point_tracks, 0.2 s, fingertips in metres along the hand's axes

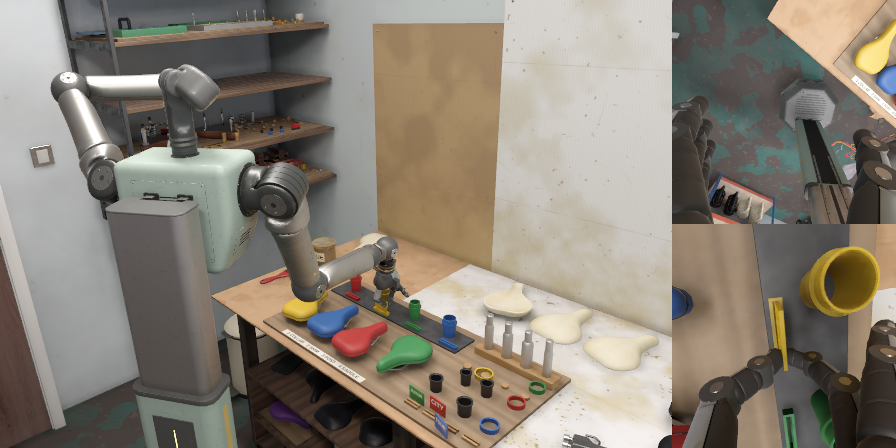R 172 271 2004, 3 83 56, 76 -39 52, 0, tips 0 -8 144, 23 85 143, 0 7 146, -23 85 143. L -490 -155 1898, 5 93 36, 95 6 -29, 126, tips 0 76 145, 23 -74 147, 0 -74 147, -23 -74 147. Base. Camera 1059, -5 -93 -36
0: (385.2, 274.4, 1.937)
1: (382.5, 302.5, 1.999)
2: (386.7, 299.9, 2.010)
3 thumb: (0.000, -0.008, 0.144)
4 index: (0.023, 0.085, 0.143)
5 middle: (0.000, 0.007, 0.146)
6 ring: (-0.023, 0.085, 0.143)
10: (180.4, 139.8, 1.854)
11: (205.5, 176.6, 1.876)
12: (166.4, 174.9, 1.919)
13 thumb: (0.000, 0.076, 0.145)
14 index: (0.023, -0.074, 0.147)
15 middle: (0.000, -0.074, 0.147)
16 ring: (-0.023, -0.074, 0.147)
base: (0.000, 0.000, 0.000)

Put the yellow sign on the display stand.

0: (385.0, 274.4, 1.938)
1: (383.1, 303.0, 1.998)
2: (387.2, 300.3, 2.009)
3 thumb: (0.000, 0.016, 0.129)
4 index: (0.023, 0.089, 0.139)
5 middle: (0.000, -0.030, 0.119)
6 ring: (-0.023, 0.089, 0.139)
10: (180.5, 139.8, 1.854)
11: (205.6, 176.6, 1.876)
12: (166.5, 174.9, 1.919)
